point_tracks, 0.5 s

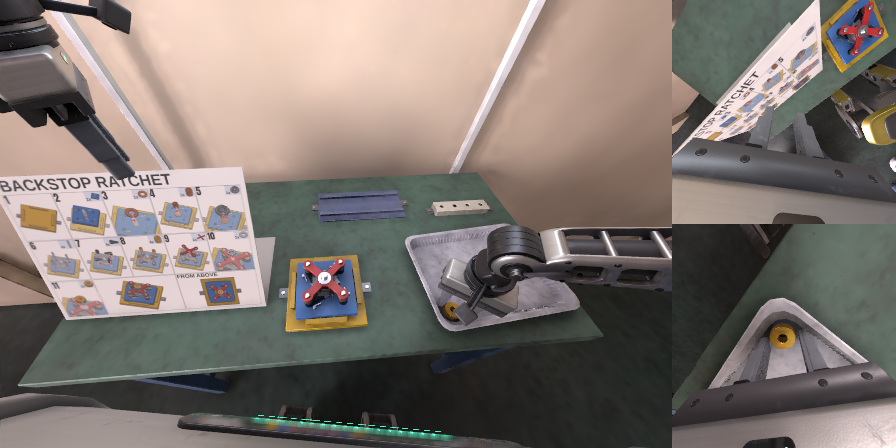R 252 175 477, 0 65 76, -86 -39 33, 40. L -283 -81 289, 0 64 77, 63 60 -50, 30. Base. Head 4 50. Camera 502, 0 -64 -77
0: (481.6, 279.6, 0.386)
1: (468.3, 312.5, 0.467)
2: (439.2, 298.1, 0.487)
10: (14.2, 43.7, 0.197)
11: (119.2, 169.5, 0.277)
12: (113.5, 151.8, 0.302)
base: (0.000, 0.000, 0.000)
head: (0.068, 0.872)

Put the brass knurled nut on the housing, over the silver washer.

0: (483.5, 277.9, 0.381)
1: (459.7, 306.5, 0.469)
2: (449.8, 301.7, 0.475)
10: (14.2, 43.8, 0.197)
11: (119.2, 169.5, 0.277)
12: (113.6, 151.9, 0.302)
head: (0.065, 0.872)
